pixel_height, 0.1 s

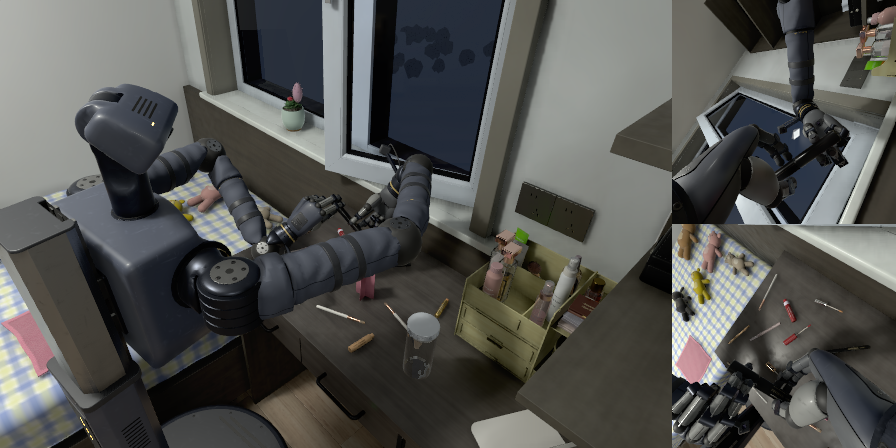R 48 689 989, -81 41 -42, 9 79 61, 12, tips 14 32 124, 24 58 126, 6 59 125, -10 43 56, -22 42 51. L 0 662 1021, 68 10 72, -40 88 26, 22, tips 14 -29 124, 24 -66 125, 6 -66 125, -10 -43 56, -22 -41 51. Base. Camera 880, 0 57 82, 100 0 0

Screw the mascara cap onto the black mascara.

R353221191500500500488t502517494i498492497m500493497r500500500l500500500 L335206218500500500511t500506500i500495500m500495500r500502506l500502505 B500500500
